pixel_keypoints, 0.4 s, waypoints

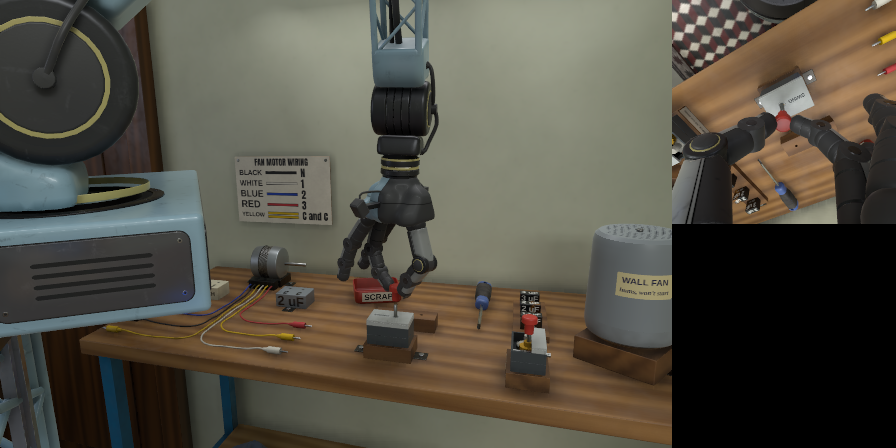R 98 94 835, -1 97 25, -65 -19 73, 13, tips 0 -20 174, 30 95 176, 0 16 176, -30 107 171. Base. Camera 403, -3 -98 -21

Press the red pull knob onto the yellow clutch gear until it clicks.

R560487502563595506553590495t500530485i500501499m500457474r500500500 B500500500
